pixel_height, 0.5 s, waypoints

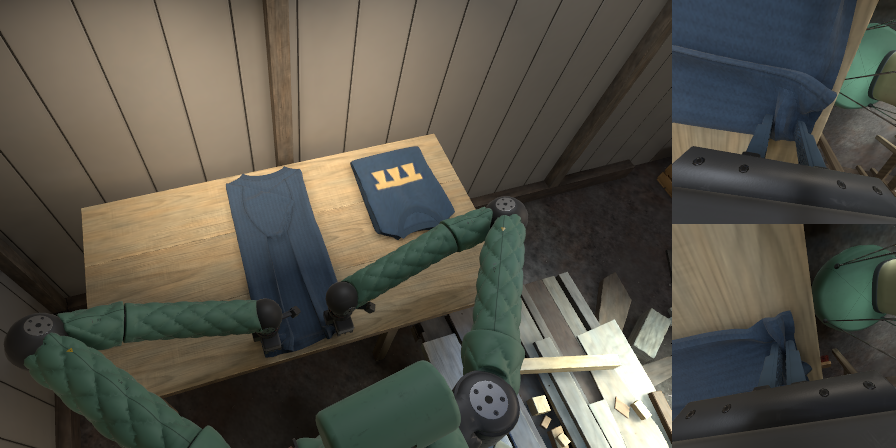R 81 1412 512, 0 100 0, 30 0 -95, 7. L -118 1413 459, 0 100 0, 30 0 -95, 32. Base. Camera 1430, 5 85 53, 100 -5 0

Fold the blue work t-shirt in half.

R337325017500500500499 L269340013501500500494 B500500500
